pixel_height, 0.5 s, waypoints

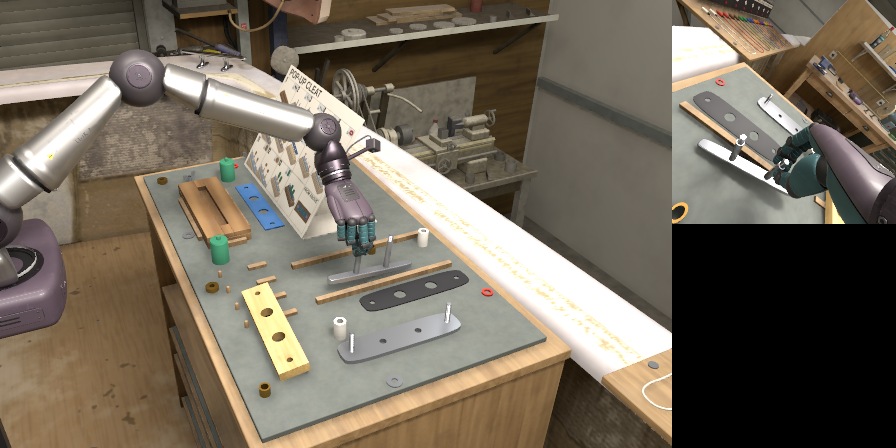R 46 693 1051, 3 100 -5, 48 -5 -88, 3, tips 15 37 124, 24 56 126, 6 53 125, -10 40 61, -21 40 55. Base. Camera 792, 0 52 85, 100 0 0

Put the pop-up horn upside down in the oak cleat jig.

R359194216500500500497t501511496i498492497m500497498r500501496l500501497 B500501500
